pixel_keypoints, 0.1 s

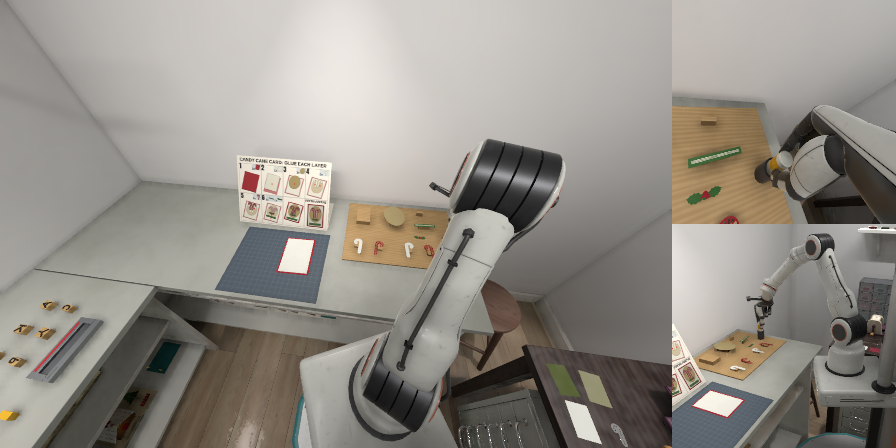R 483 11 912, 0 69 72, 80 -44 41, 12, tips 22 43 176, 22 90 177, 9 62 101, -14 57 90, -30 56 81. Base. Camera 1566, 0 -69 -72

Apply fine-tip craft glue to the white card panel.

R630467491616502495619498489t501508499i501494499m500500496r500500496l501501497 B500500500
